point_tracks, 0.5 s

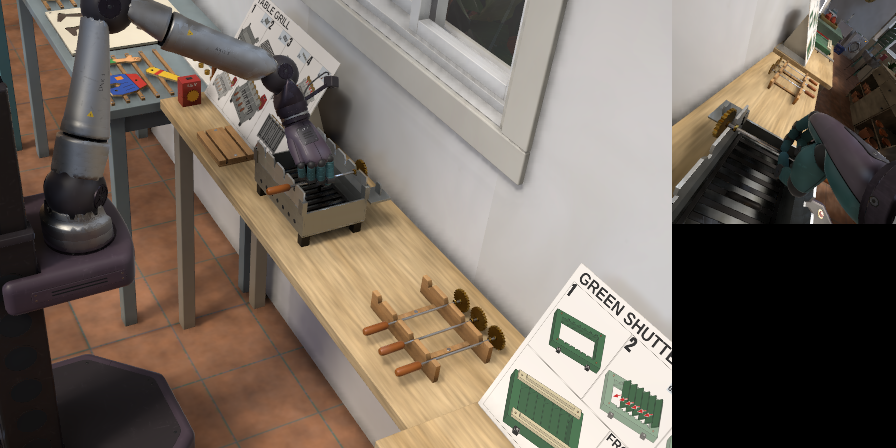R -32 -84 1874, 5 76 65, 49 55 -67, 0, tips 18 37 106, 19 52 108, 6 45 65, -11 42 57, -22 41 52. Base. Camera 1171, 8 -80 -59
0: (315.5, 134.4, 1.796)
1: (316.9, 179.7, 1.881)
2: (321.6, 184.7, 1.868)
3: (0.018, 0.037, 0.106)
4: (0.019, 0.052, 0.108)
5: (0.006, 0.045, 0.065)
6: (-0.011, 0.042, 0.057)
7: (-0.022, 0.041, 0.052)
base: (0.000, 0.000, 0.000)

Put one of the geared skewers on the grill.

0: (315.1, 138.1, 1.801)
1: (316.5, 183.1, 1.886)
2: (321.2, 188.2, 1.872)
3: (0.018, 0.040, 0.104)
4: (0.020, 0.049, 0.106)
6: (-0.010, 0.042, 0.058)
7: (-0.021, 0.041, 0.053)
